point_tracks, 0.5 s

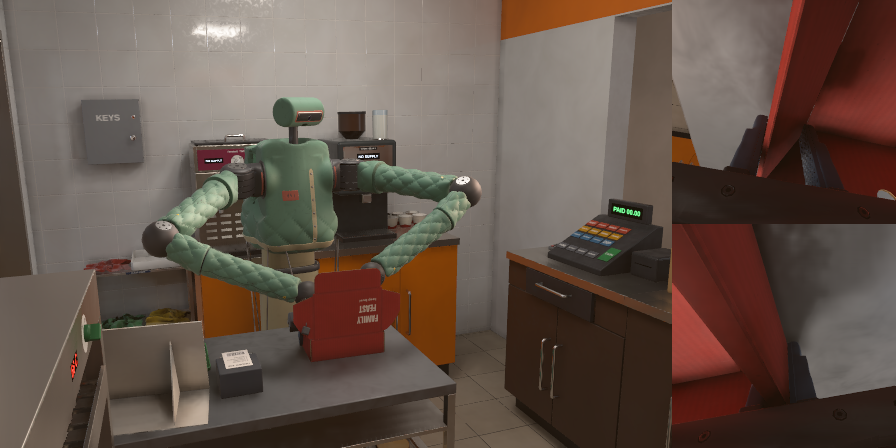R -109 396 1888, -9 82 56, -96 7 -26, 9. L 110 356 1947, -5 89 46, -97 8 -24, 34. Base. Camera 775, -2 -98 -19
0: (305.0, 314.1, 1.820)
1: (307.1, 339.4, 1.892)
2: (298.6, 340.5, 1.884)
10: (368.9, 296.3, 1.892)
11: (359.0, 325.7, 1.940)
12: (373.7, 323.9, 1.953)
base: (0.000, 0.000, 0.000)

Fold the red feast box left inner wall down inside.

0: (305.1, 316.0, 1.819)
1: (306.6, 340.4, 1.893)
2: (298.6, 341.4, 1.886)
10: (373.3, 302.9, 1.881)
11: (364.1, 328.2, 1.947)
12: (373.5, 327.0, 1.956)
